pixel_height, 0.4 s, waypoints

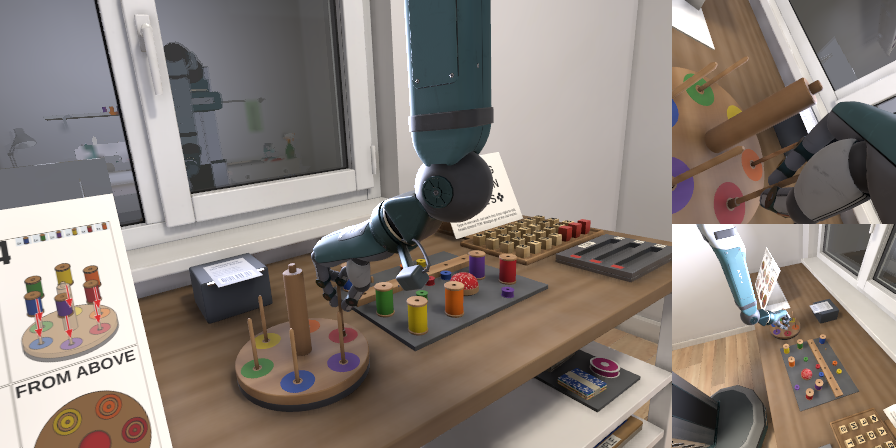R -16 244 503, -11 93 35, -88 -25 40, 0, tips 15 36 124, 16 54 125, 6 44 71. Base. Camera 323, -2 26 97, 100 9 0

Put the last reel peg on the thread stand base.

R339309064500500500501t500497500i500503500m500500500 B500500500
